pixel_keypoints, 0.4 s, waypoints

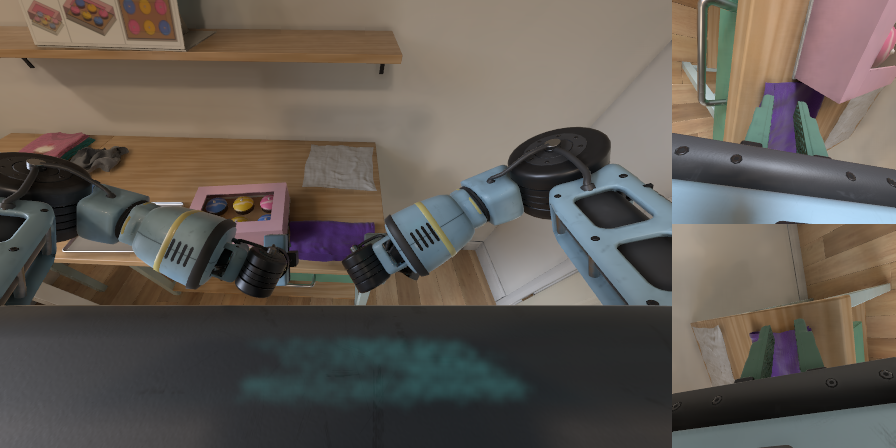R 125 74 611, 34 -3 94, -1 100 4, 24. L -133 75 606, 0 -4 100, -2 -100 -4, 24. Base. Head 0 52. Camera 574, 0 -62 -79

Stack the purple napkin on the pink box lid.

R537552488 L438555489450528491450553491 E500500
